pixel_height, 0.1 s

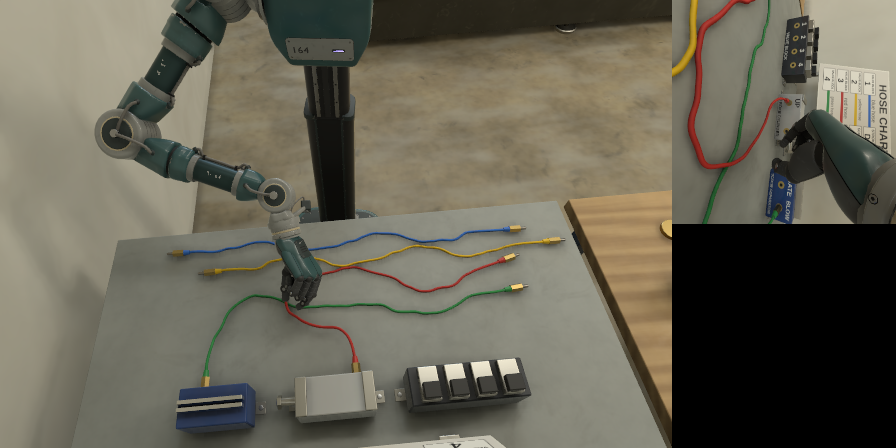R -124 827 334, -36 72 -59, 83 -3 -55, 9, tips 15 30 124, 15 65 125, 6 43 74, -10 40 66, -22 40 59. Base. Camera 910, -3 85 53, 100 4 0

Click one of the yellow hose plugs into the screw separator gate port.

R277292081500519500501t500500500i500500500m500500500r500500500l500500499 B500500500
